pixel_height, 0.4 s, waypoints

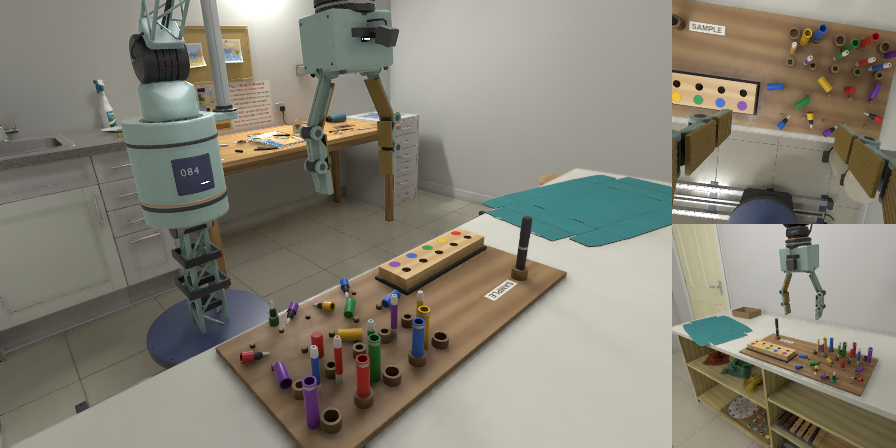R 27 185 649, 5 100 -5, -76 0 -65, 132. Base. Camera 440, -2 39 92, 100 5 0

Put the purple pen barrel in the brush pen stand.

R337227213492511494460 B500500500
